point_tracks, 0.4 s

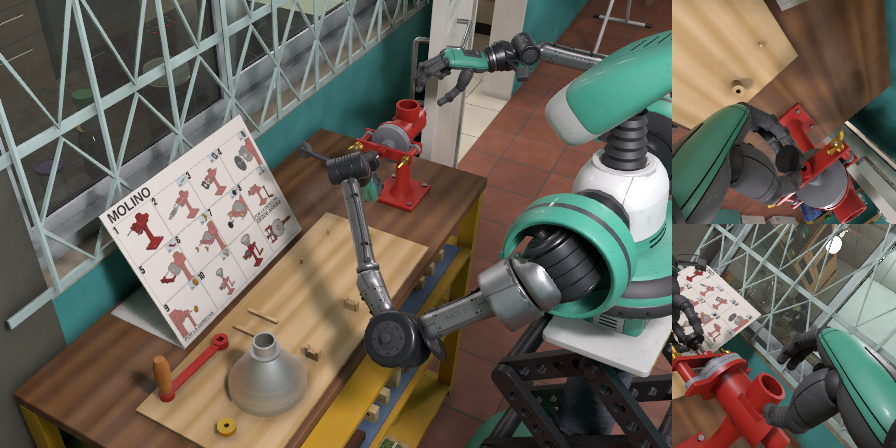R 212 -291 1571, -60 65 46, -79 -45 -41, 50, tips 15 15 124, 24 79 125, 6 80 125, -10 40 66, -21 39 59. L 74 -126 1515, 44 -50 74, 18 -76 -62, 28, tips 16 -23 124, 24 -67 126, 7 -66 125, -10 -43 56, -22 -42 51. Base. Camera 1024, 0 -79 -62
0: (467.6, 50.8, 1.515)
1: (441.8, 100.1, 1.586)
2: (418.6, 83.6, 1.557)
3: (0.015, 0.015, 0.124)
4: (0.024, 0.079, 0.125)
5: (0.006, 0.080, 0.125)
6: (-0.010, 0.040, 0.066)
7: (-0.021, 0.039, 0.059)
10: (345.4, 190.3, 1.426)
11: (371.8, 154.8, 1.500)
12: (366.9, 173.1, 1.530)
13: (0.016, -0.023, 0.124)
14: (0.024, -0.067, 0.126)
15: (0.007, -0.066, 0.125)
16: (-0.010, -0.043, 0.056)
17: (-0.022, -0.042, 0.051)
base: (0.000, 0.000, 0.000)

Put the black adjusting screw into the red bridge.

0: (467.6, 50.8, 1.515)
1: (441.8, 100.1, 1.586)
2: (418.5, 83.6, 1.557)
3: (0.015, 0.014, 0.124)
6: (-0.010, 0.040, 0.067)
10: (345.6, 191.3, 1.432)
11: (371.9, 156.9, 1.507)
12: (368.8, 169.3, 1.528)
13: (0.018, -0.043, 0.119)
14: (0.022, -0.055, 0.122)
15: (0.006, -0.058, 0.122)
17: (-0.021, -0.042, 0.051)
